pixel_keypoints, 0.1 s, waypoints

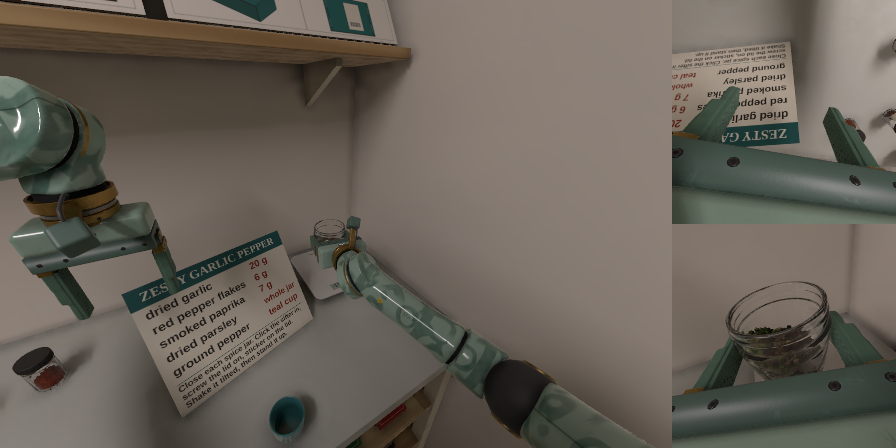R -17 37 665, -30 -31 90, 95 -15 27, 84. L -280 97 332, 0 88 48, -90 22 -39, 88. Base. Camera 506, 0 -88 -48

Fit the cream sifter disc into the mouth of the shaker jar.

R512548364476520387513512387 L251487498245650425332569561 B500500500
